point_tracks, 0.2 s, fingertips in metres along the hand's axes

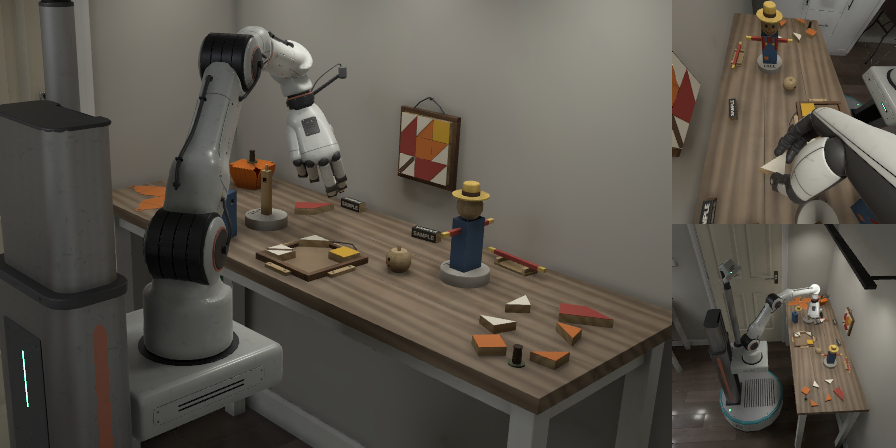R -9 -103 2105, 16 67 73, 25 68 -68, 28, tips 21 41 176, 34 91 179, 8 90 177, -15 61 79, -31 59 72. Base. Camera 1499, 3 -95 -32
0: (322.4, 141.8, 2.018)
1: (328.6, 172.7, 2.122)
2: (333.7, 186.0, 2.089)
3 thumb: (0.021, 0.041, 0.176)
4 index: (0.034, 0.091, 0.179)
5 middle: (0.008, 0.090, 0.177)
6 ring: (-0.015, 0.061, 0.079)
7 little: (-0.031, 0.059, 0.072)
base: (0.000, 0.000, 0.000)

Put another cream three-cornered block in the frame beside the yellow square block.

0: (324.8, 144.9, 1.994)
1: (333.0, 180.6, 2.087)
2: (332.3, 190.0, 2.063)
3 thumb: (0.022, 0.052, 0.174)
4 index: (0.032, 0.083, 0.177)
5 middle: (0.009, 0.087, 0.176)
7 little: (-0.030, 0.059, 0.073)
